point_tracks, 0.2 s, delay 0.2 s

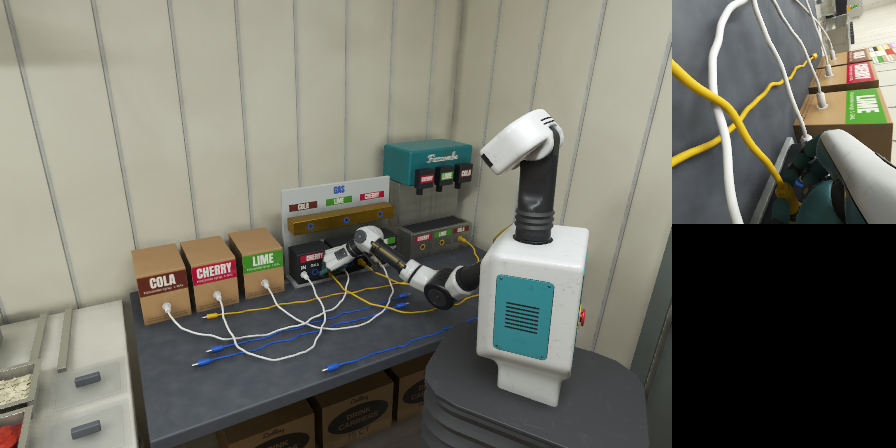R -26 182 1543, -30 55 78, -87 17 -46, 4, tips 18 33 107, 18 59 108, 6 45 63, -10 43 56, -22 42 51. Base. Camera 753, 0 -94 -35
0: (338.1, 257.2, 1.450)
1: (330.7, 272.9, 1.549)
2: (324.9, 274.4, 1.538)
3: (0.018, 0.033, 0.107)
4: (0.018, 0.059, 0.108)
5: (0.006, 0.045, 0.063)
6: (-0.010, 0.043, 0.056)
7: (-0.022, 0.042, 0.051)
base: (0.000, 0.000, 0.000)

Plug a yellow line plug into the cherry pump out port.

0: (337.2, 255.5, 1.456)
1: (329.4, 271.3, 1.554)
2: (324.6, 272.5, 1.545)
3: (0.018, 0.044, 0.101)
4: (0.020, 0.049, 0.102)
6: (-0.011, 0.042, 0.056)
